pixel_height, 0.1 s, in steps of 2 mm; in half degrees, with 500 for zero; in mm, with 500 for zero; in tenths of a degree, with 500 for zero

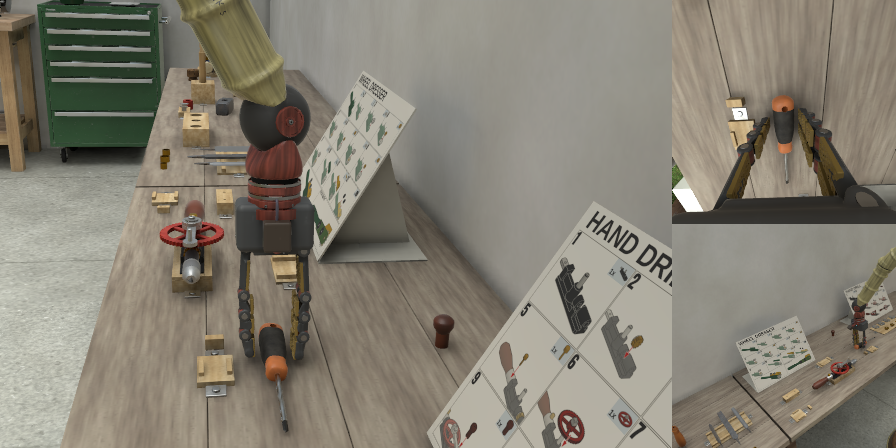R -61 446 803, 1 100 -9, 99 0 17, 46. Base. Camera 1255, 1 34 94, 100 -4 0

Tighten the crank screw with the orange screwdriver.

R272337405500500500460 B500500500
